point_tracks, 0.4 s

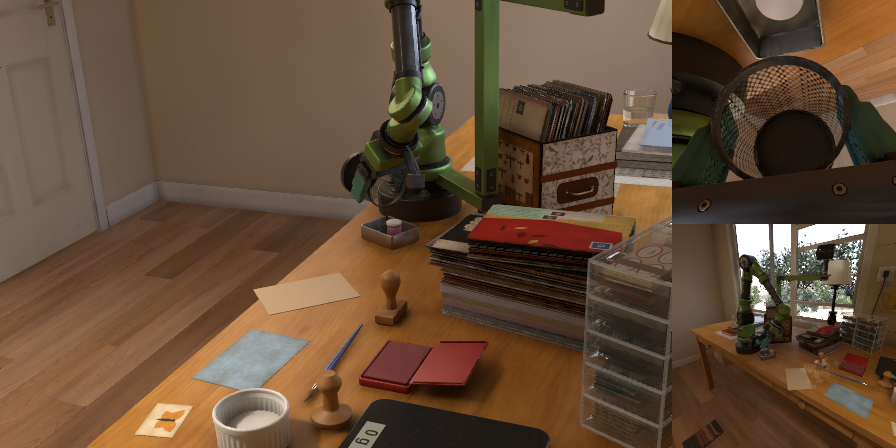R 79 -71 1572, -20 54 82, -84 33 -43, 81. Camera 600, -6 -93 -36
0: (394.0, 144.4, 1.474)
1: (399.7, 176.1, 1.594)
2: (354.9, 193.4, 1.551)

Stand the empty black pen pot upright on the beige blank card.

0: (362.7, 120.2, 1.455)
1: (386.7, 174.4, 1.537)
2: (343.8, 189.6, 1.498)
